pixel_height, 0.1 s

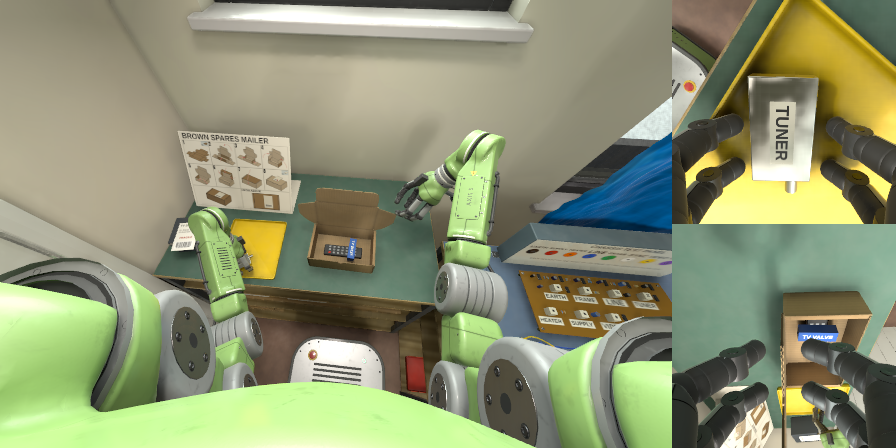R 208 556 415, -44 90 6, -13 0 -99, 25, tips 18 -21 147, 18 21 146, -18 21 147, -18 -20 147. L -341 756 325, 0 100 0, -50 0 86, 60, tips 18 38 146, 18 -38 147, -18 -38 147, -18 37 147. Base. Head 6 57. Camera 775, 0 84 54, 100 0 0

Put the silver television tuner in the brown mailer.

R402207219500500500501t500500500i500500500m500500500r500500499 L241260017500500500497t500498500i500503500m500502500r500497500 B500500500 E500500
